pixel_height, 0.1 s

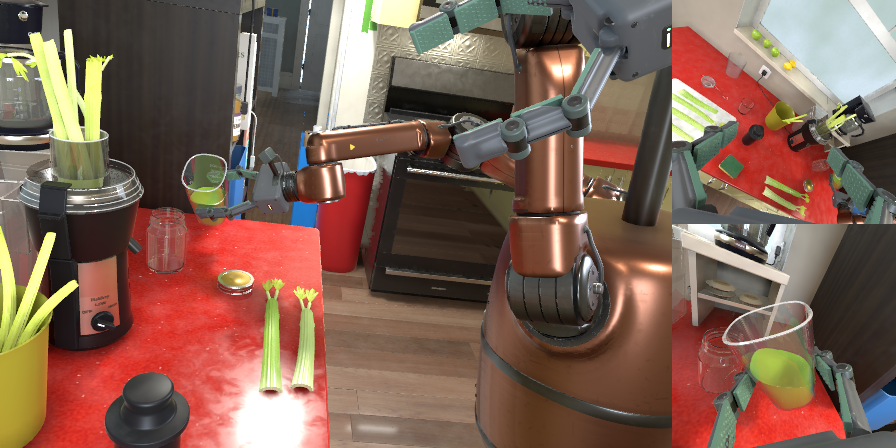R -210 431 1081, -91 32 27, 4 -56 83, 85. L 86 57 426, -83 55 8, -18 -40 90, 138. Camera 569, 6 39 92, 99 -15 0

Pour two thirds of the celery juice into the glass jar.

R197184140515503500494 L432090512
